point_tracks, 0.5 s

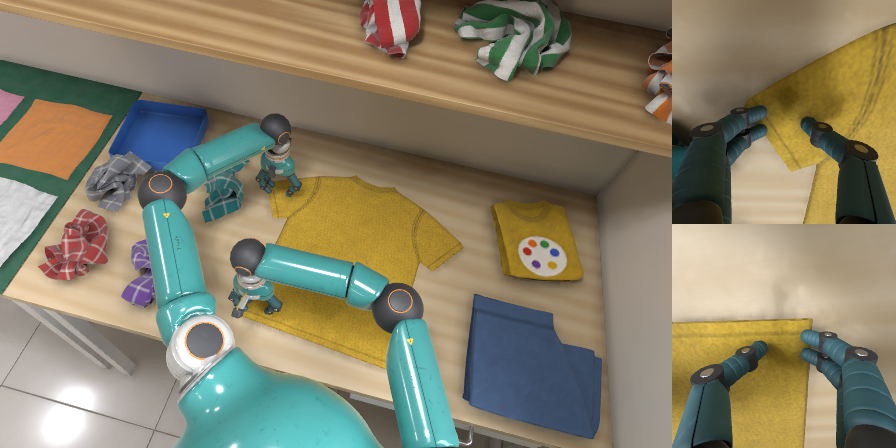R -186 193 1101, -7 55 83, -95 -30 11, 36, tips 0 -27 146, 12 26 146, -12 26 147. L -155 -95 1285, -6 53 84, 94 31 -13, 37, tips 0 27 145, 12 -26 147, -12 -26 146. Base. Camera 1842, 6 -53 -84
0: (252.3, 282.5, 1.001)
1: (267.1, 309.1, 1.098)
2: (244.9, 301.5, 1.104)
3: (0.000, -0.027, 0.146)
4: (0.012, 0.026, 0.146)
5: (-0.012, 0.026, 0.147)
10: (276.7, 160.1, 1.183)
11: (288.2, 191.4, 1.281)
12: (269.0, 185.2, 1.288)
13: (0.000, 0.027, 0.145)
14: (0.012, -0.026, 0.147)
15: (-0.012, -0.026, 0.146)
base: (0.000, 0.000, 0.000)

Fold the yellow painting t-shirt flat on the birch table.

0: (252.2, 282.9, 1.004)
1: (260.8, 307.3, 1.102)
2: (253.0, 304.7, 1.105)
3: (0.000, -0.003, 0.138)
4: (0.012, 0.008, 0.141)
5: (-0.012, 0.007, 0.142)
10: (277.6, 161.2, 1.186)
11: (282.8, 190.5, 1.286)
12: (276.0, 188.3, 1.289)
13: (0.000, 0.003, 0.137)
14: (0.012, -0.007, 0.142)
15: (-0.012, -0.007, 0.142)
